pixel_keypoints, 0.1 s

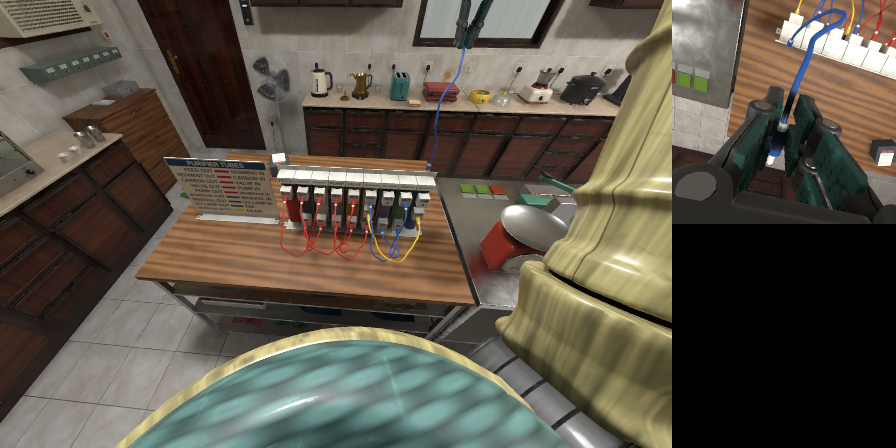R 351 -505 612, 0 67 74, -100 -6 6, 13. Base. Head -17 48. Camera 827, 0 -67 -74

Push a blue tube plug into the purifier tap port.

R647134502630224502622223501 B449500500
